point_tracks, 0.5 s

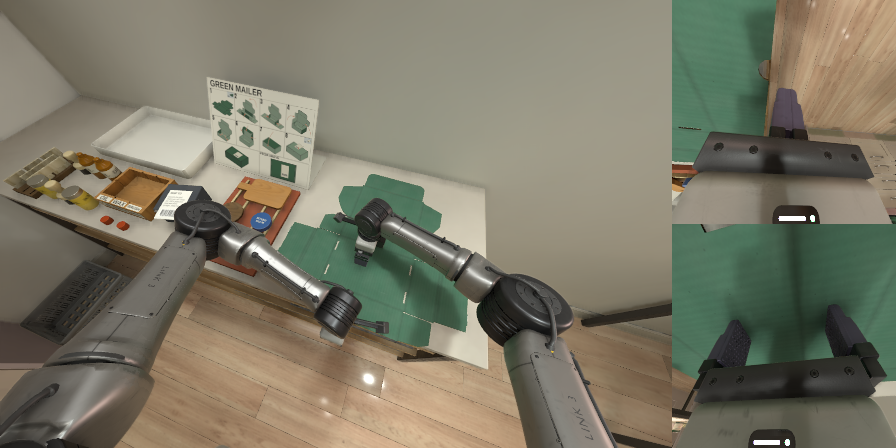R 94 75 705, 0 53 85, 36 -79 50, 94. L 5 262 582, 1 53 85, -36 79 -49, 0. Base. Head 18 58. Camera 1471, 0 -53 -85
0: (369.9, 227.1, 0.603)
1: (359.3, 262.7, 0.676)
2: (369.9, 232.0, 0.733)
10: (337.1, 315.6, 0.480)
11: (335.6, 327.8, 0.577)
12: (338.4, 320.0, 0.587)
base: (0.000, 0.000, 0.000)
head: (0.315, 1.012)

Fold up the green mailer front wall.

0: (369.4, 230.0, 0.612)
1: (359.0, 264.9, 0.685)
2: (369.5, 234.4, 0.742)
10: (338.9, 311.6, 0.492)
11: (337.2, 323.9, 0.589)
12: (339.9, 316.1, 0.599)
